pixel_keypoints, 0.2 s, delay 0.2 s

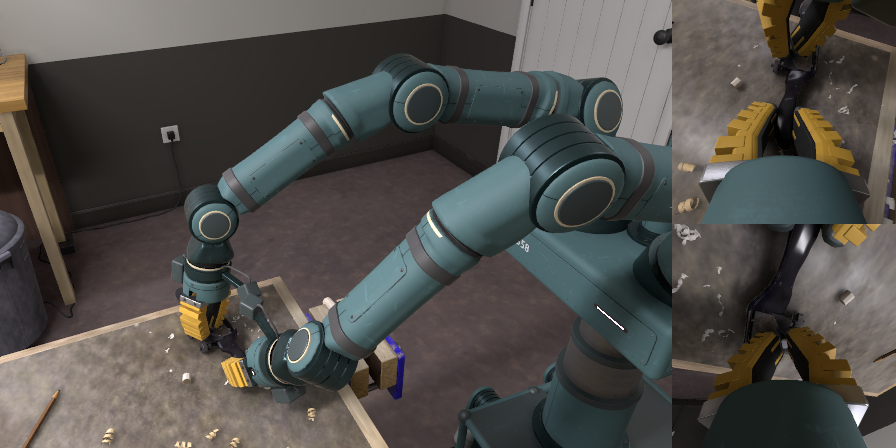R -209 161 875, -15 89 42, -41 33 -85, 4. L -133 206 816, -60 24 76, 71 -28 65, 17. Camera 634, -1 -85 -53

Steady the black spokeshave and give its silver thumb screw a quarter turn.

R373558506377646513363664499 L453699501425692509392719491
